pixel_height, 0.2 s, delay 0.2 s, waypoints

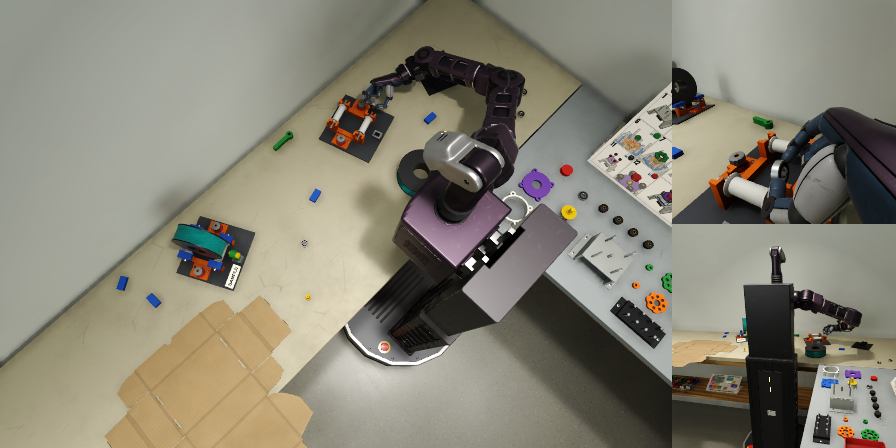R 100 1226 745, -36 60 -72, -93 -18 31, 9, tips 14 24 90, 15 54 91, 5 38 53, -9 36 48, -19 35 43. Base. Camera 1305, -1 96 29, 100 1 0

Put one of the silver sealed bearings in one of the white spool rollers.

R374100077484516499491t501502498i501496498m500500500r500500500l500500500 B500500500
